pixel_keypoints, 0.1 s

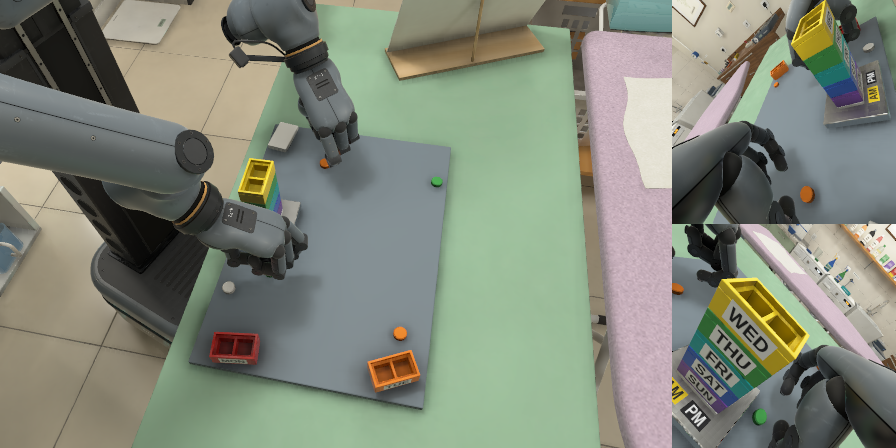R -95 55 714, 3 63 78, 100 2 -6, 15, tips 17 24 108, 26 69 109, 6 44 75, -13 40 67. L -12 -121 830, 11 51 85, -49 -72 50, 15, tips 17 -24 107, 26 -68 109, 6 -44 75, -13 -41 67. Base. Camera 674, -2 -55 -83

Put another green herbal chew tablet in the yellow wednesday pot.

R416475501416559501444559501t500500500i500499500m500500500r500500500 L481305500487377498496395501t500500500i500500500m500500500r500500500 B500500500
